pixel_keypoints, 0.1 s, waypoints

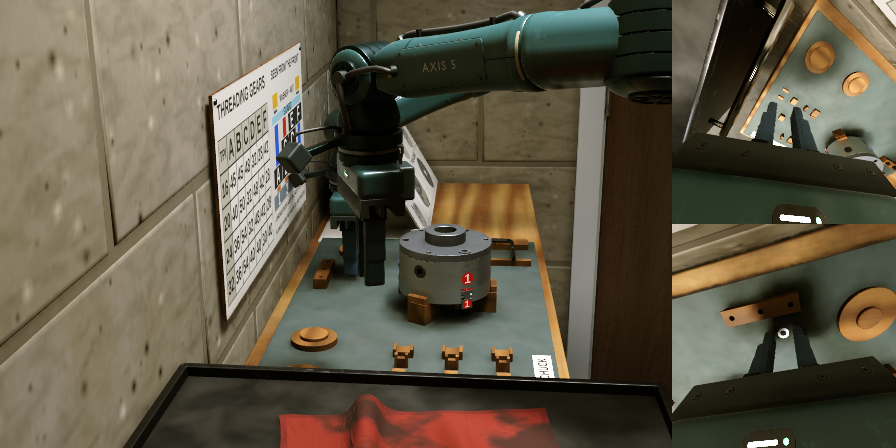R 25 61 1407, 3 95 30, 15 -30 94, 26. L 37 48 982, 3 96 29, -20 -28 94, 21. Base. Camera 505, -3 -95 -30

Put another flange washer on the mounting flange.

R512455502512574501516560501 B500500500
